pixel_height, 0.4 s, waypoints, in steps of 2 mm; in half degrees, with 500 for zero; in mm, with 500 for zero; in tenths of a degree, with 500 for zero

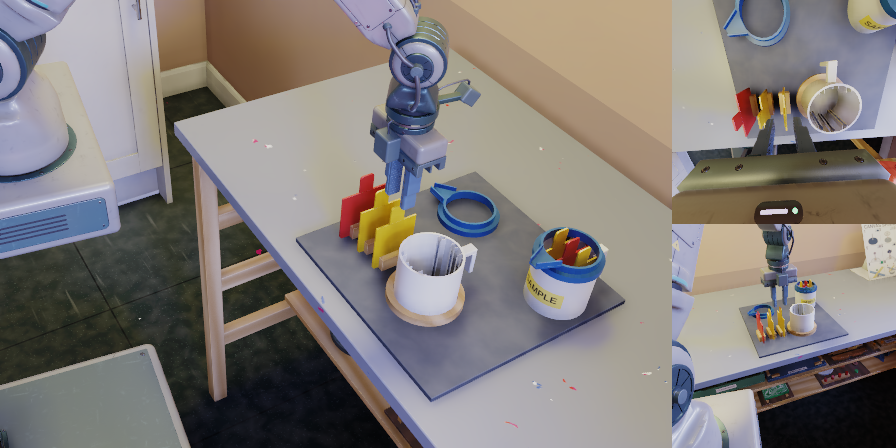R 133 726 899, 0 100 1, 53 0 -85, 26. Base. Camera 1687, 4 66 75, 100 -6 0

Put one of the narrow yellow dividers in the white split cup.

R397211463499500501500
